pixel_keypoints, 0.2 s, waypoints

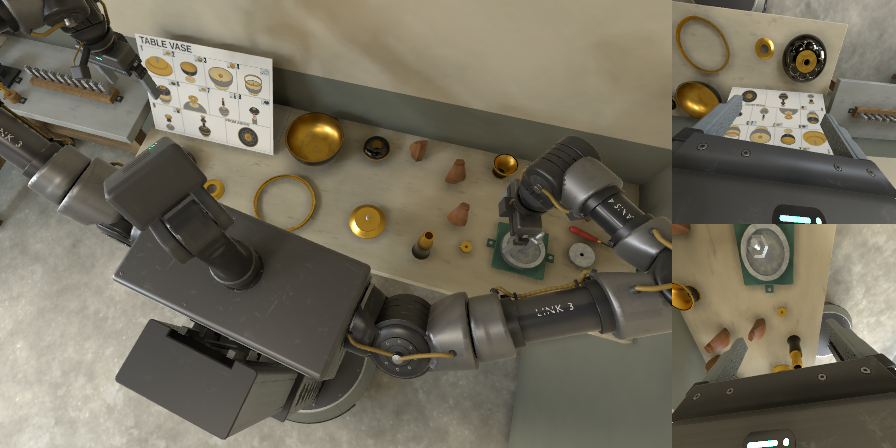R 390 1 901, 4 35 93, -9 93 -35, 110. L -466 -319 907, 5 35 93, -91 -37 19, 110. Base. Camera 1098, -5 -35 -93

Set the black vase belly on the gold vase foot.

R694474504672466503673545504 L267231501
